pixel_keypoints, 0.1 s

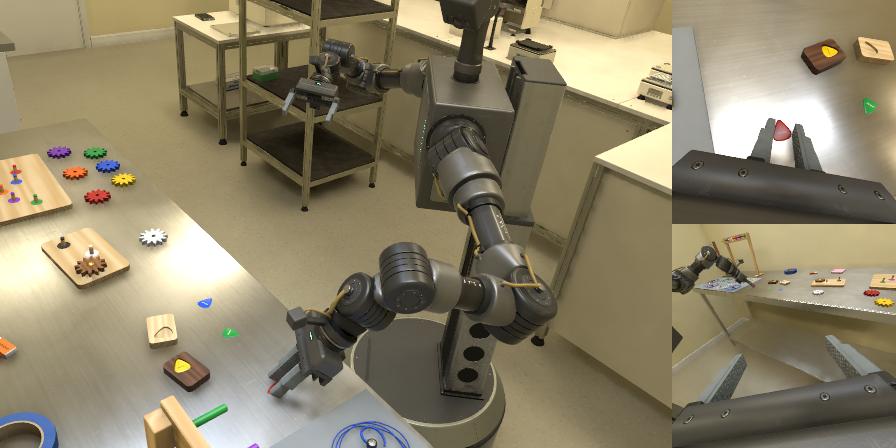R -80 -294 1600, -27 76 -59, -96 -25 12, 110. L -95 258 967, -69 67 30, -18 -55 82, 25. Camera 763, 8 -84 -54

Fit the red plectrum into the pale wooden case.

L484648496433703493436730497
